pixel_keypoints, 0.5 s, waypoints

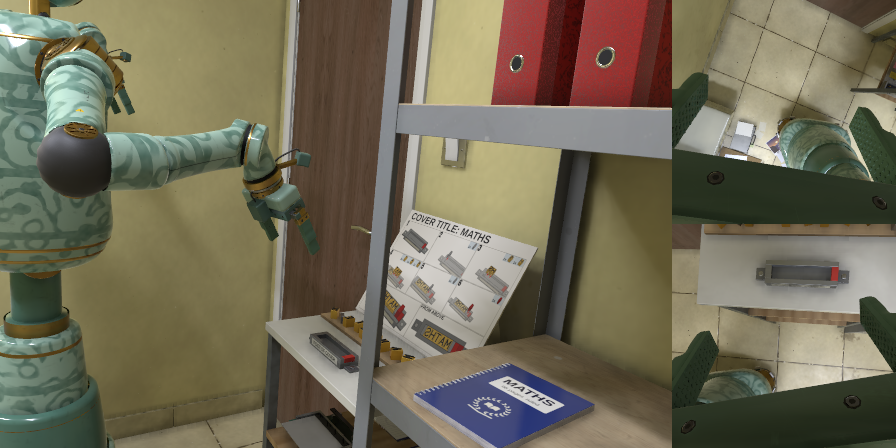R -84 30 1013, 31 78 54, 70 19 -69, 110. L -633 -339 1587, 28 86 43, 64 17 -75, 110. Base. Camera 481, 7 -98 -19

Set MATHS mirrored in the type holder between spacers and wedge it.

R431445500 L269270500 B575473496
